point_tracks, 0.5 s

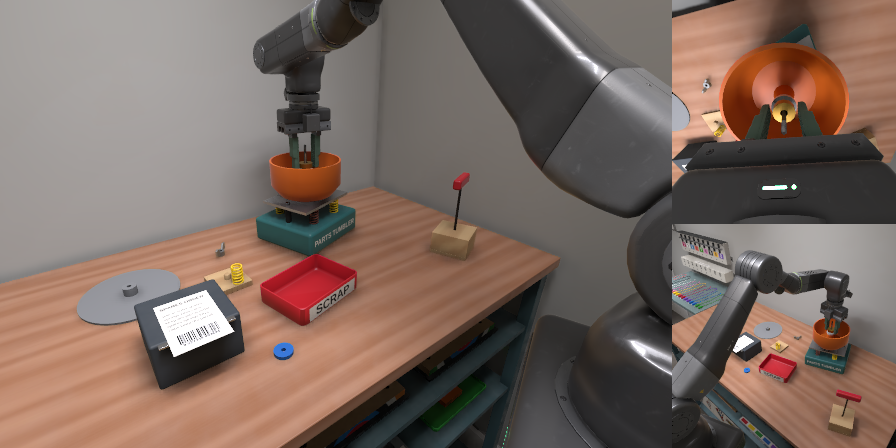R -70 -141 828, -1 91 42, 85 -21 47, 39. Base. Camera 402, 0 -91 -42
0: (302.8, 107.7, 0.778)
1: (292.9, 163.6, 0.814)
2: (315.7, 160.2, 0.842)
base: (0.000, 0.000, 0.000)

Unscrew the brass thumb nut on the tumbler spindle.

0: (302.6, 107.8, 0.778)
1: (294.3, 160.3, 0.842)
2: (315.1, 163.8, 0.815)
